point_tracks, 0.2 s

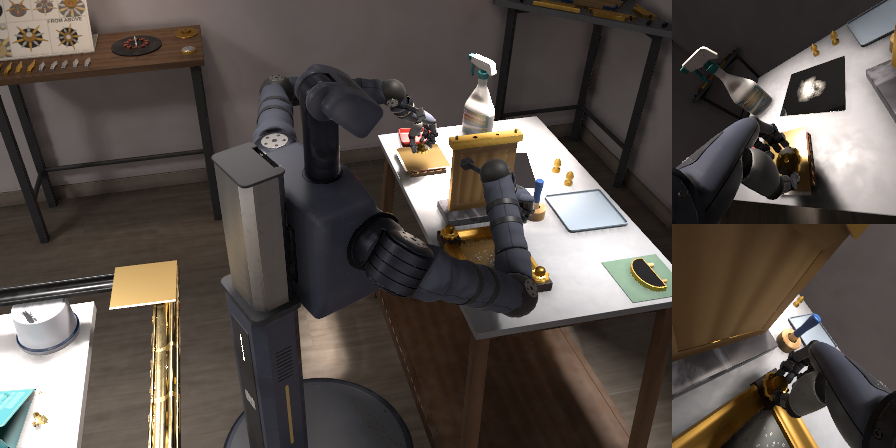R 448 -13 1799, 2 79 61, 75 -41 51, 17, tips 14 31 124, 22 63 125, 4 61 124, -12 58 121, -28 60 109. L 251 -228 2012, 2 80 60, -83 35 -43, 40, tips 15 -20 124, 21 -74 125, 4 -75 125, -12 -69 122, -28 -71 109. Base. Camera 1887, -2 -80 -60
0: (512.5, 180.0, 1.726)
1: (501.8, 220.9, 1.790)
2: (510.5, 215.2, 1.808)
3: (0.014, 0.031, 0.124)
4: (0.022, 0.063, 0.125)
5: (0.004, 0.061, 0.124)
6: (-0.012, 0.058, 0.121)
7: (-0.028, 0.060, 0.109)
10: (423.0, 108.2, 1.939)
11: (412.8, 148.1, 1.999)
12: (428.6, 142.0, 2.025)
13: (0.015, -0.020, 0.124)
14: (0.021, -0.074, 0.125)
15: (0.004, -0.075, 0.125)
16: (-0.012, -0.069, 0.122)
17: (-0.028, -0.071, 0.109)
base: (0.000, 0.000, 0.000)

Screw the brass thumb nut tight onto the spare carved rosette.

0: (512.0, 179.2, 1.727)
1: (503.2, 219.1, 1.794)
2: (508.9, 216.0, 1.804)
3: (0.017, 0.043, 0.120)
4: (0.021, 0.054, 0.123)
5: (0.004, 0.060, 0.124)
10: (423.1, 108.2, 1.939)
11: (414.8, 147.3, 2.002)
12: (426.7, 142.7, 2.021)
13: (0.017, -0.034, 0.121)
14: (0.021, -0.065, 0.124)
15: (0.004, -0.070, 0.124)
